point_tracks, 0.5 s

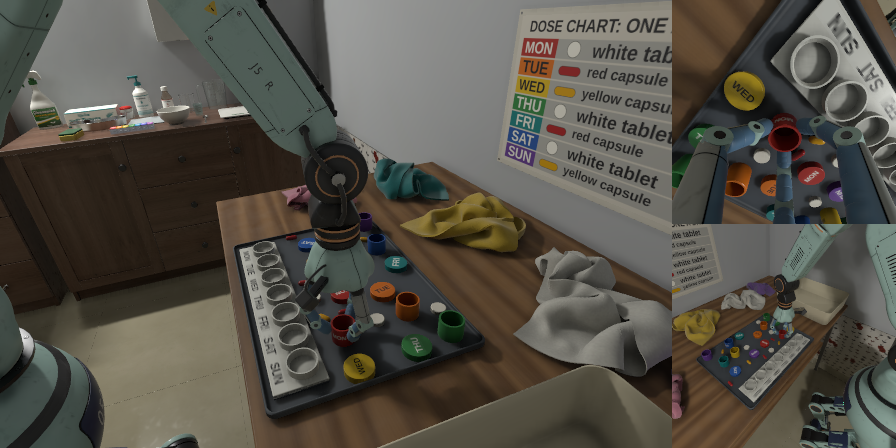R 11 150 565, 6 87 48, -56 -37 74, 32, tips 0 -23 146, 21 12 146, -22 13 146. Camera 1220, -6 -88 -48
0: (338.0, 256.4, 0.508)
1: (352.7, 332.7, 0.546)
2: (332.6, 313.0, 0.585)
3: (0.000, -0.023, 0.146)
4: (0.021, 0.012, 0.146)
5: (-0.022, 0.013, 0.146)

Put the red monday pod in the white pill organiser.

0: (326.6, 228.4, 0.510)
1: (339.1, 303.7, 0.554)
2: (325.4, 290.9, 0.582)
3: (0.000, -0.014, 0.143)
4: (0.009, 0.006, 0.141)
5: (-0.010, 0.006, 0.141)
